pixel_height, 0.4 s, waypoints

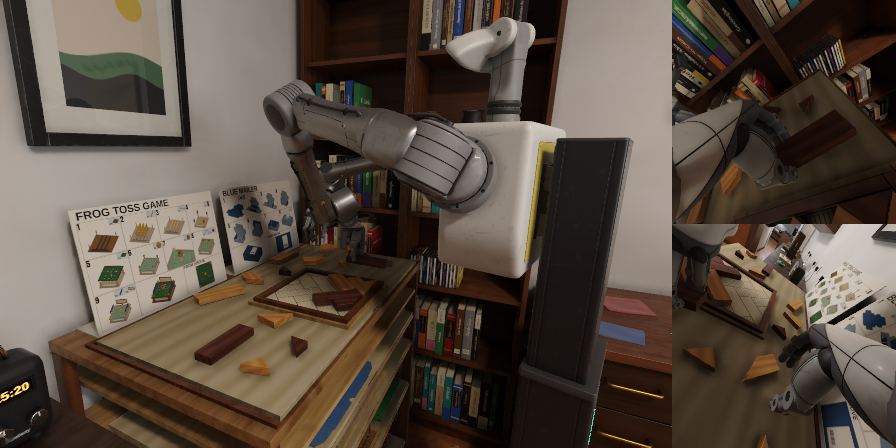R -68 343 1331, -2 100 -3, -62 -4 -79, 54, tips 13 16 134, 26 86 136, 7 86 135, -11 43 71. L 75 366 1155, 1 100 4, -30 4 -95, 39, tips 14 -23 134, 25 -78 135, 7 -78 135, -11 -45 61. Base. Camera 449, 0 22 98, 100 -1 0

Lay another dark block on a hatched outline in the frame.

R316235106500499500499t500500500i500500500m500501500r500500500 L335263083500468500485t502477495i499511498m499510497r500500499 B500500500
